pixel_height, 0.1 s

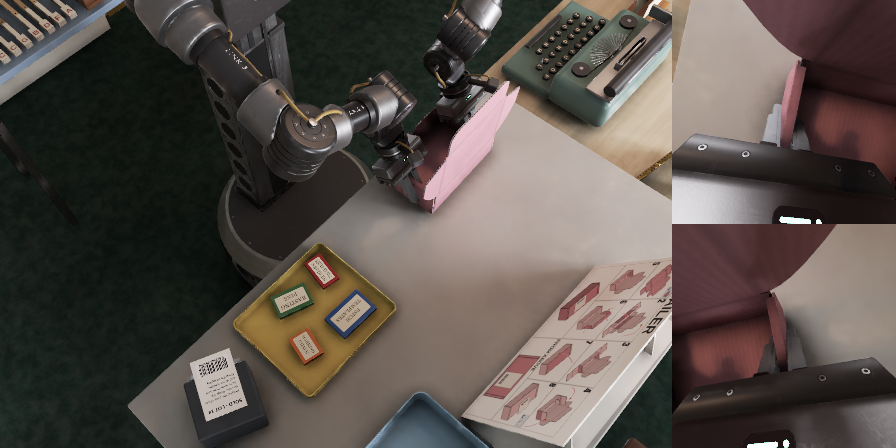R 102 1239 772, 38 87 -33, -66 0 -75, 9. L 237 1249 933, 34 89 -30, -66 0 -75, 9. Camera 1270, -5 87 49, 100 6 0

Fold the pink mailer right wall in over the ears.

R415197019500500500499 L472133021499501499491
